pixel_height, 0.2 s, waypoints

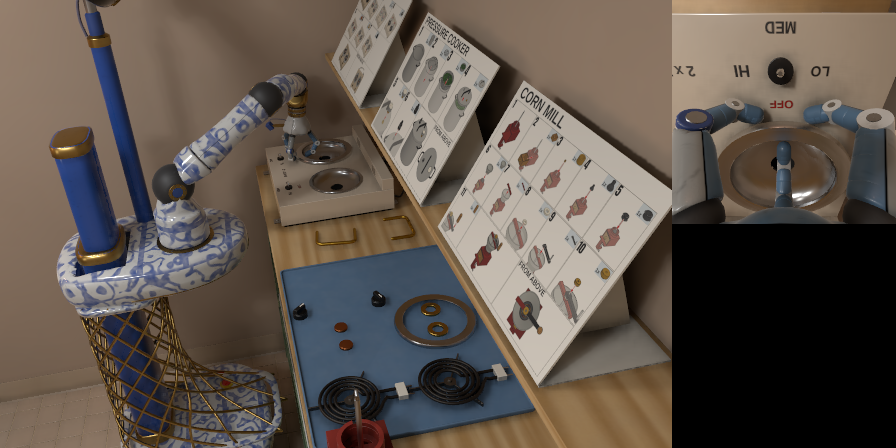R -204 960 2051, -9 100 -2, 33 5 94, 48, tips 0 -33 133, 28 16 133, -28 16 133. Base. Camera 1034, -4 52 86, 100 8 0

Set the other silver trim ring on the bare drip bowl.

R296150095502500493501t500500500i500500500m501499500 B500500500
